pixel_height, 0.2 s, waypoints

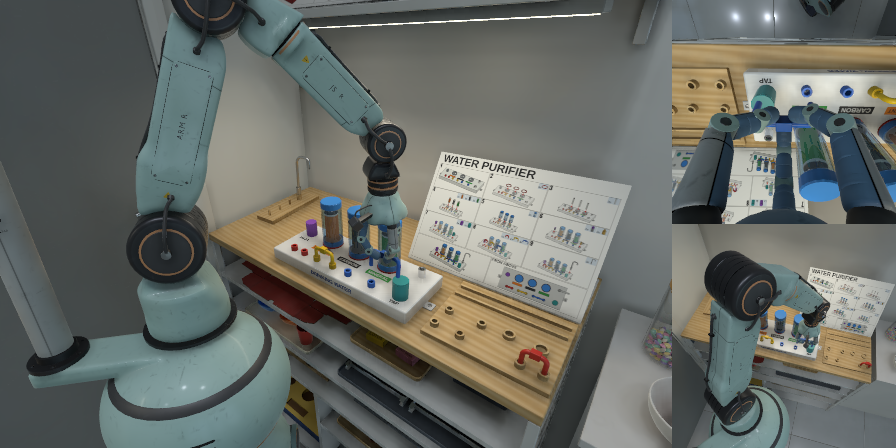R 79 446 672, 2 100 0, -32 1 95, 13, tips 0 -14 145, 13 7 145, -13 8 146. Base. Camera 591, -3 48 88, 100 5 0

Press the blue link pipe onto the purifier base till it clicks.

R364251133500499501487t500508496i490497495m513491492 B500500500
